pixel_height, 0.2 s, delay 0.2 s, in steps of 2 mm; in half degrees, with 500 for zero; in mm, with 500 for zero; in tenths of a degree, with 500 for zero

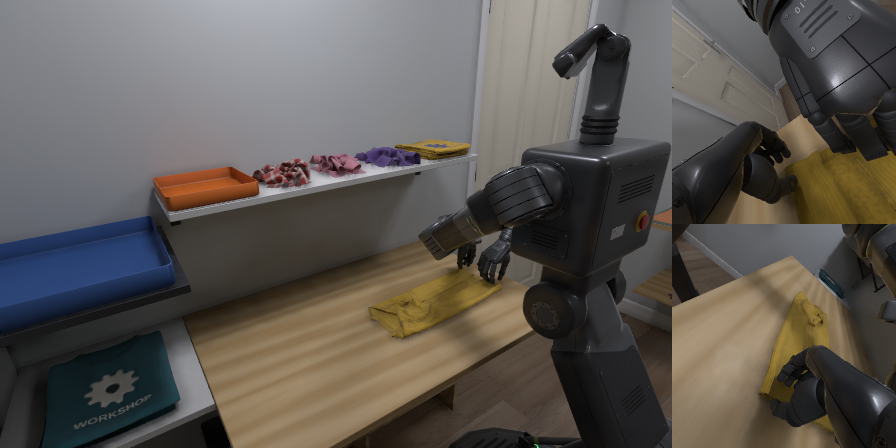R 538 675 1178, -1 100 0, -88 -1 -48, 26, tips 15 26 125, 21 67 126, 4 68 125, -13 68 122, -28 70 109. L 464 675 1297, -5 100 7, -80 0 -60, 26, tips 15 -26 125, 21 -67 126, 4 -67 125, -13 -68 122, -27 -70 110. Base. Camera 1493, -2 35 94, 100 5 0

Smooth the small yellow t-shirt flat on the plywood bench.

R495279407500500500501t500500500i500500500m500500500r500500500l500500500 L463265406500501500499i500500500m500500500r500500500l500500500 B500500500
